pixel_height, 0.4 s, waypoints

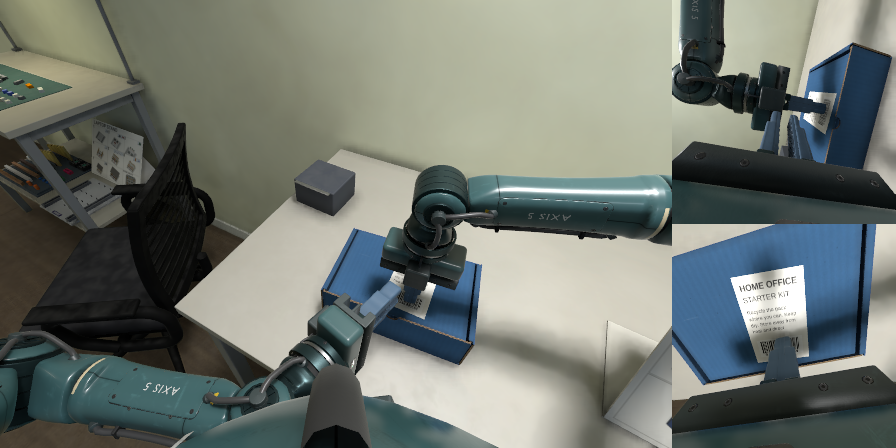R 126 443 289, 0 100 0, 92 0 -39, 0. L 73 367 235, 67 10 73, -6 99 -8, 12. Base. Head 0 44. Camera 534, 0 70 72, 100 0 0

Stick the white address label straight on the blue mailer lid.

R410292093500500500500 L386294169 B500500500
